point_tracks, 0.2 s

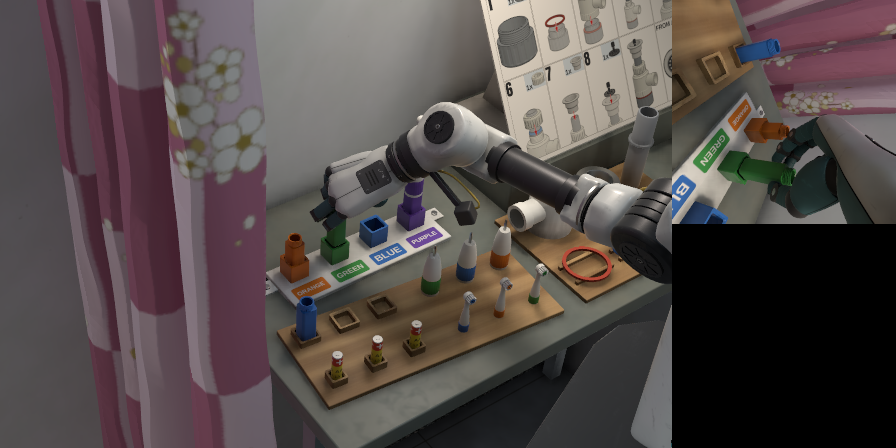R 2 -15 1587, -36 26 90, -82 37 -44, 17, tips 15 29 124, 24 61 125, 7 61 125, -10 42 56, -22 42 51. Base. Camera 1930, 4 -75 -66
0: (369.1, 188.4, 1.479)
1: (347.0, 207.9, 1.595)
2: (325.6, 217.4, 1.579)
3: (0.015, 0.029, 0.124)
4: (0.024, 0.061, 0.125)
5: (0.007, 0.061, 0.125)
6: (-0.010, 0.042, 0.056)
7: (-0.022, 0.042, 0.051)
base: (0.000, 0.000, 0.000)

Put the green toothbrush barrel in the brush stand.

0: (368.8, 193.8, 1.485)
1: (342.6, 214.8, 1.598)
2: (329.8, 220.5, 1.588)
3: (0.017, 0.045, 0.119)
4: (0.023, 0.053, 0.122)
5: (0.006, 0.052, 0.122)
7: (-0.021, 0.041, 0.051)
